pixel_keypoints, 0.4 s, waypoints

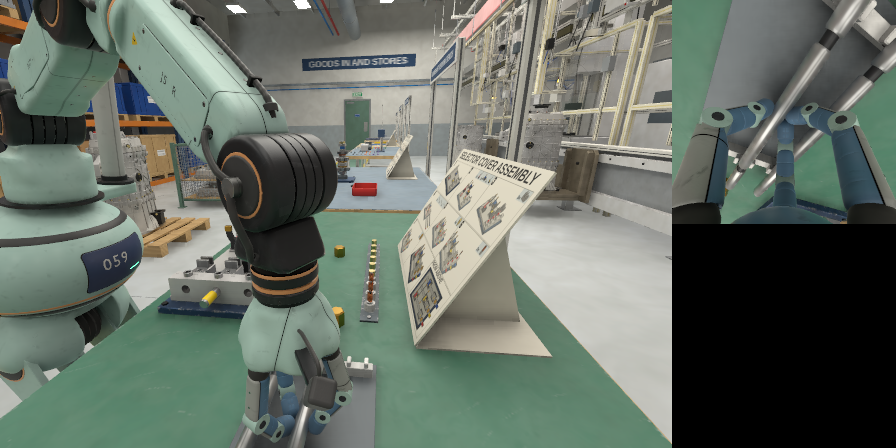R -42 204 329, 2 96 29, -99 -2 13, 11, tips 0 -20 147, 7 7 142, -8 7 142. Base. Camera 1120, -2 -96 -29

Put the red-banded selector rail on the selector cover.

R450627490468778493446775490t500526486i482487487m518487487 B500500500
